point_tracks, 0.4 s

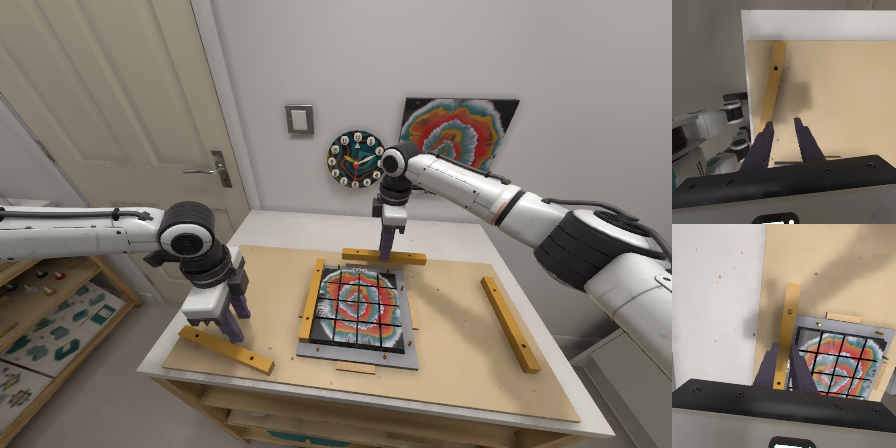R 131 75 608, 1 79 61, -11 61 -78, 21. L -200 210 467, 1 79 62, -4 -62 79, 38. Base. Head 0 38. Camera 1368, 0 -79 -61
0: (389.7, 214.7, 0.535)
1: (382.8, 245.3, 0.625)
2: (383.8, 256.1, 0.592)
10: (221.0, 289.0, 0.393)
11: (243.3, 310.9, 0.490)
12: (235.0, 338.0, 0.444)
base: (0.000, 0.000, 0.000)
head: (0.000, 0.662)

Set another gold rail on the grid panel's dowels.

0: (368.3, 219.3, 0.534)
1: (364.4, 250.4, 0.620)
2: (364.3, 259.1, 0.594)
10: (194.8, 302.5, 0.376)
11: (227.4, 323.6, 0.472)
12: (206.6, 351.4, 0.428)
head: (-0.002, 0.662)
